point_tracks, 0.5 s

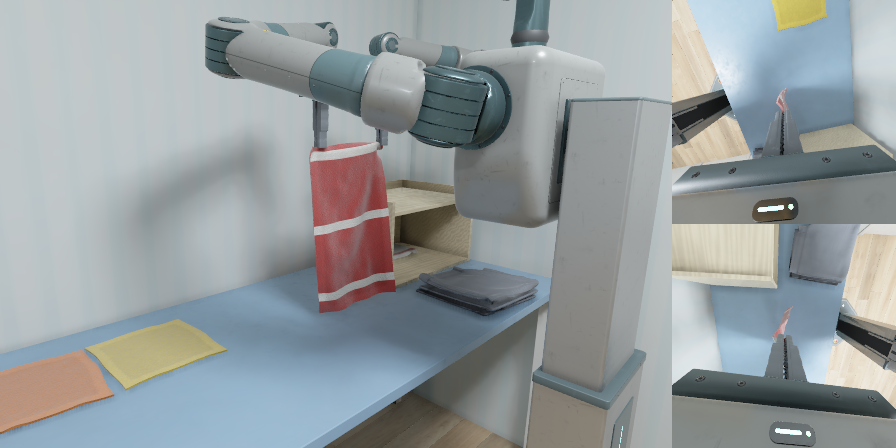R 133 -240 1361, -1 98 22, 63 17 -75, 3. L -41 -210 1223, -1 98 22, -64 -17 75, 2. Base. Camera 563, 1 -98 -22
0: (382.3, 97.5, 1.335)
1: (378.2, 140.2, 1.370)
2: (383.8, 140.5, 1.353)
10: (319.7, 94.8, 1.197)
11: (316.8, 142.3, 1.232)
12: (322.0, 142.7, 1.215)
base: (0.000, 0.000, 0.000)

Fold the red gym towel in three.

0: (382.3, 97.5, 1.335)
1: (378.0, 140.1, 1.371)
2: (384.0, 140.5, 1.352)
10: (319.7, 94.7, 1.197)
11: (317.0, 142.3, 1.231)
12: (321.7, 142.6, 1.216)
